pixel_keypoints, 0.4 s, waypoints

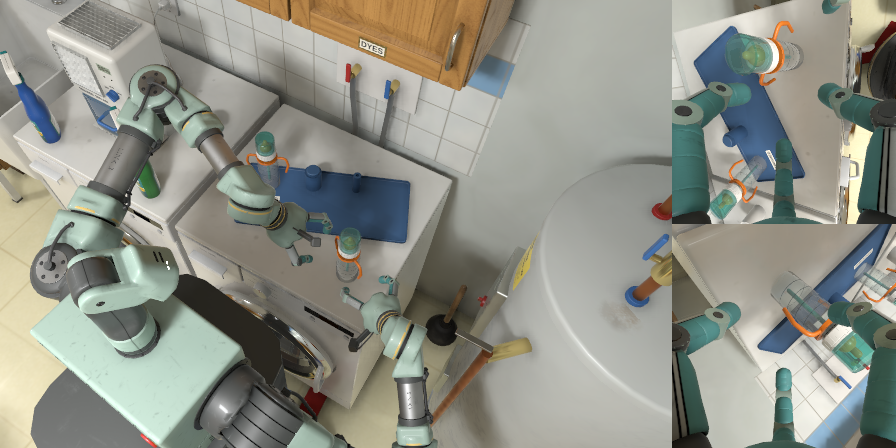R 72 168 1233, -25 -24 94, -21 -93 -29, 85, tips 0 -50 147, 44 26 147, -44 25 147. L -58 34 1171, 41 32 85, -9 95 -31, 68, tips 0 42 146, 36 -21 147, -36 -21 147. Base. Camera 1252, 2 -53 -85

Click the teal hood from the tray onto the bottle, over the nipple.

done
